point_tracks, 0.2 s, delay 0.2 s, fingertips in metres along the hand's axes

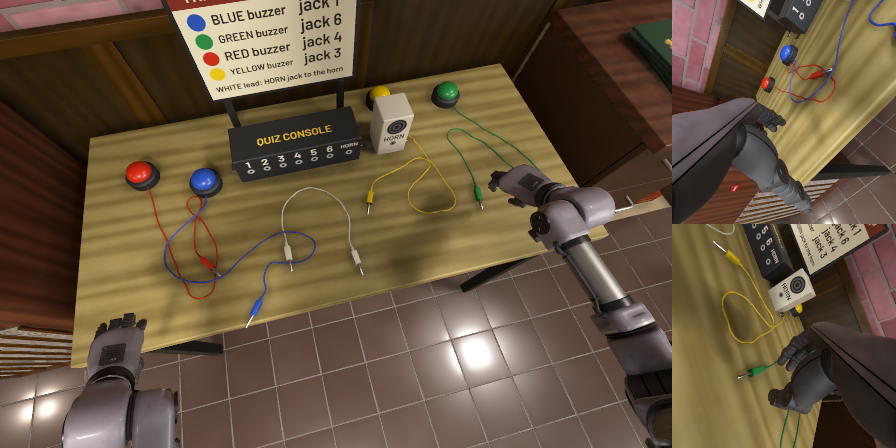R 433 -78 809, 23 7 97, -67 -71 21, 36, tips 15 21 124, 23 72 125, 5 73 125, -11 40 66, -27 37 59. L -407 259 637, -40 42 82, 17 91 -38, 96, tips 15 12 123, 26 -105 124, 5 -106 125, -16 -106 122, -40 -102 103. Base. Camera 819, 0 -40 -92
0: (519.2, 183.5, 0.692)
1: (511.8, 200.2, 0.803)
2: (494.7, 185.0, 0.815)
3 thumb: (0.015, 0.021, 0.124)
4 index: (0.023, 0.072, 0.125)
5 middle: (0.005, 0.073, 0.125)
6 ring: (-0.011, 0.040, 0.066)
7 little: (-0.027, 0.037, 0.059)
10: (125.4, 345.0, 0.538)
11: (132.1, 382.4, 0.615)
12: (136.1, 321.4, 0.659)
13 thumb: (0.015, 0.012, 0.123)
14 index: (0.026, -0.105, 0.124)
15 middle: (0.005, -0.106, 0.125)
16 ring: (-0.016, -0.106, 0.122)
17 little: (-0.040, -0.102, 0.103)
base: (0.000, 0.000, 0.000)

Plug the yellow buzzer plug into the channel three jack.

0: (524.4, 190.1, 0.695)
1: (511.5, 217.0, 0.800)
2: (492.3, 203.2, 0.816)
4 index: (0.023, 0.073, 0.126)
5 middle: (0.005, 0.073, 0.126)
6 ring: (-0.011, 0.040, 0.065)
10: (125.4, 345.0, 0.538)
11: (132.1, 382.4, 0.615)
12: (136.0, 321.4, 0.658)
